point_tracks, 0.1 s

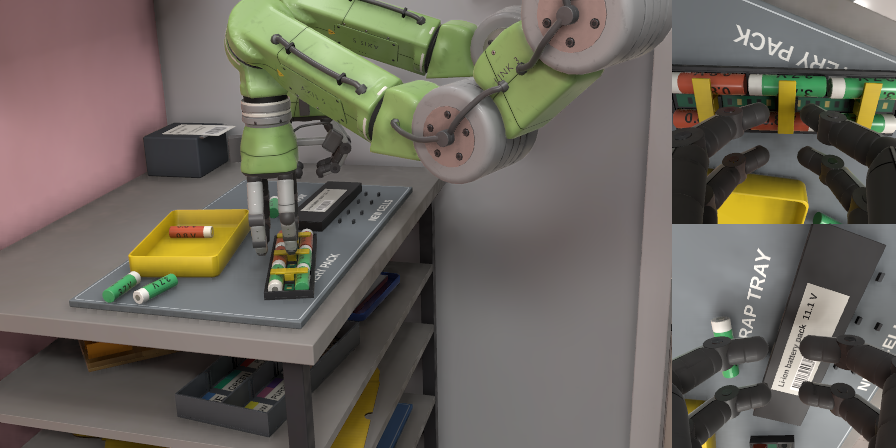R -39 -73 1344, 5 95 32, 100 -5 -1, 19, tips 19 -17 130, 18 18 130, -18 18 131, -18 -17 130. L -75 18 1121, 6 95 32, 0 32 -95, 22, tips 19 19 147, 18 -19 147, -18 -19 146, -18 19 147. Base. Camera 425, -5 -95 -32
0: (304.0, 96.2, 1.305)
1: (296.0, 175.4, 1.344)
2: (322.0, 174.1, 1.344)
3: (0.019, -0.017, 0.130)
4: (0.018, 0.018, 0.130)
5: (-0.018, 0.018, 0.131)
6: (-0.018, -0.017, 0.130)
10: (268.2, 144.8, 1.082)
11: (274.9, 243.0, 1.101)
12: (276.9, 231.8, 1.140)
13: (0.019, 0.019, 0.147)
14: (0.018, -0.019, 0.147)
15: (-0.018, -0.019, 0.146)
16: (-0.018, 0.019, 0.147)
base: (0.000, 0.000, 0.000)

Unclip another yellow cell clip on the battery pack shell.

0: (304.1, 96.2, 1.305)
1: (296.1, 175.4, 1.344)
2: (322.1, 174.1, 1.344)
5: (-0.018, 0.019, 0.131)
10: (268.9, 155.7, 1.086)
11: (275.5, 253.3, 1.105)
12: (277.5, 241.7, 1.145)
13: (0.019, 0.019, 0.146)
16: (-0.018, 0.019, 0.146)
